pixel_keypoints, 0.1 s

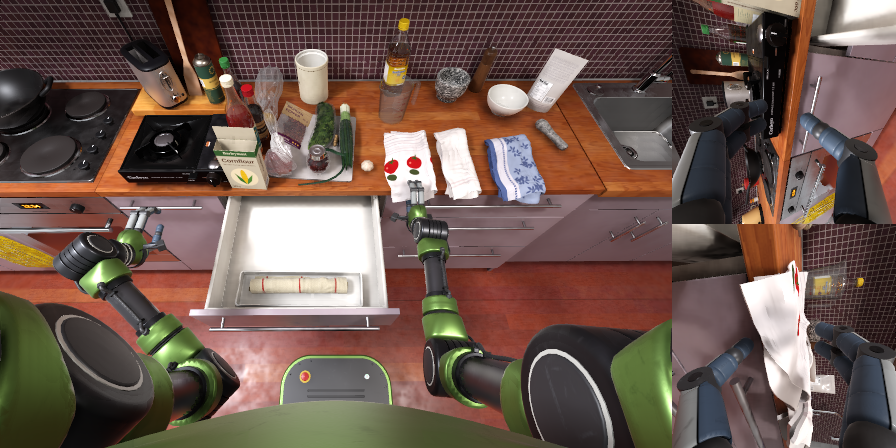R 254 -105 985, -1 -77 64, 0 -64 -77, 68, tips 0 -43 146, 12 42 147, -12 42 146. L -494 -9 798, 0 -59 81, 0 81 59, 36, tips 0 27 145, 12 -26 146, -12 -27 147. Base. Head 0 60. Camera 1682, 0 -50 -87

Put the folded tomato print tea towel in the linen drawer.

R580492499572464495576439503t500502500i500498500m500498500 L296537500323504497318483503t500501500i500500500 B500500500 E500500
